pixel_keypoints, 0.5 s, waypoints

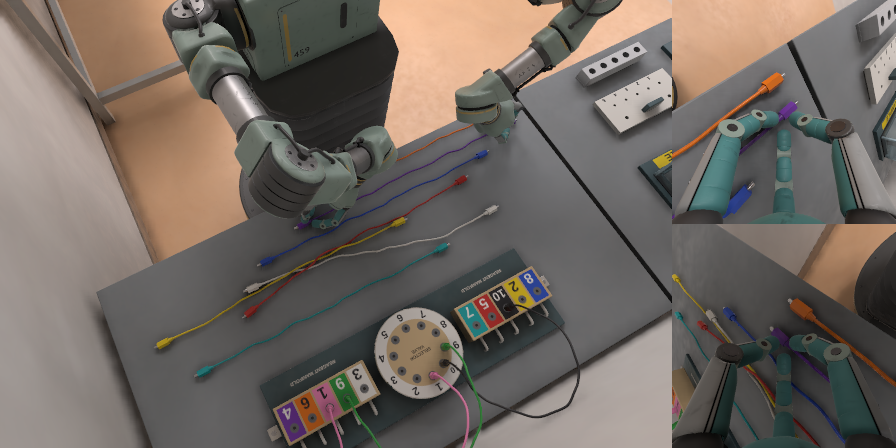R -56 -15 1095, -55 54 64, 69 -14 71, 15, tips 0 -15 147, 14 8 147, -13 8 147. L 411 -245 1182, 54 0 84, 69 -57 -45, 16, tips 0 16 146, 14 -8 147, -14 -8 147. Base. Camera 1868, 0 -35 -94

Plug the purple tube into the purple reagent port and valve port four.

R500448511467496513476493508t500500500i499500500m500500500 L654337515674343513661357513t500500499i500500500m500500500 B500500500
